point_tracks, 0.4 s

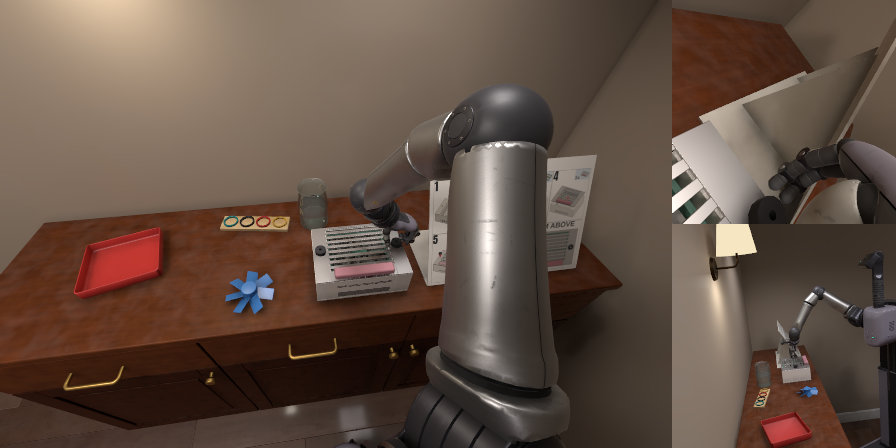R 154 42 694, 0 69 72, 97 -16 15, 34, tips 13 16 105, 20 63 105, 5 63 105, -8 34 55. Base. Head -33 46. Camera 1485, 0 -70 -72
0: (404.9, 204.3, 0.607)
1: (386.0, 241.5, 0.689)
2: (406.4, 237.7, 0.698)
3: (0.013, 0.016, 0.105)
4: (0.020, 0.063, 0.105)
5: (0.005, 0.063, 0.105)
6: (-0.008, 0.034, 0.055)
base: (0.000, 0.000, 0.000)
head: (-0.585, 0.798)

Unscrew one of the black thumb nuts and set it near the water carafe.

0: (405.0, 204.9, 0.607)
1: (387.4, 234.7, 0.707)
2: (405.2, 246.3, 0.680)
